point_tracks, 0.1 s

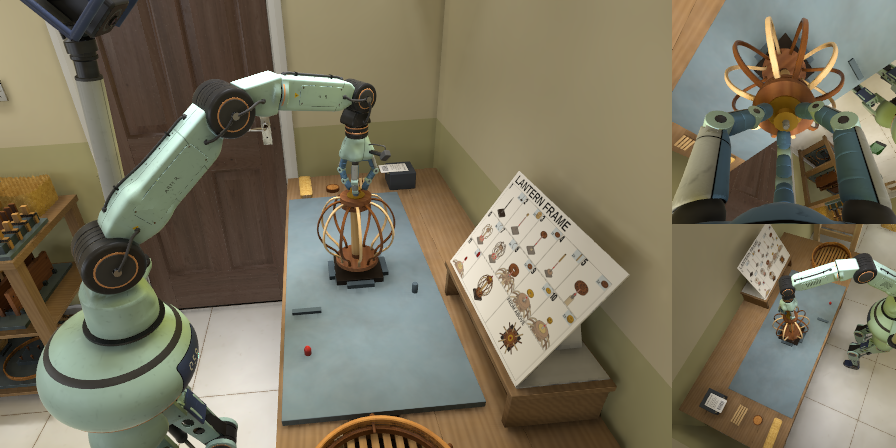R 58 -102 1221, 3 85 52, -93 21 -30, 31, tips 0 -23 146, 20 12 147, -21 12 147. Base. Camera 851, -5 -85 -52
0: (355.8, 145.0, 1.159)
1: (364.3, 184.4, 1.229)
2: (347.3, 187.9, 1.214)
3: (0.000, -0.023, 0.146)
4: (0.020, 0.012, 0.147)
5: (-0.021, 0.012, 0.147)
base: (0.000, 0.000, 0.000)

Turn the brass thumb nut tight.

0: (355.8, 145.0, 1.159)
1: (363.2, 184.6, 1.228)
2: (348.4, 187.7, 1.214)
3: (0.000, -0.019, 0.147)
4: (0.015, 0.009, 0.147)
5: (-0.021, 0.012, 0.146)
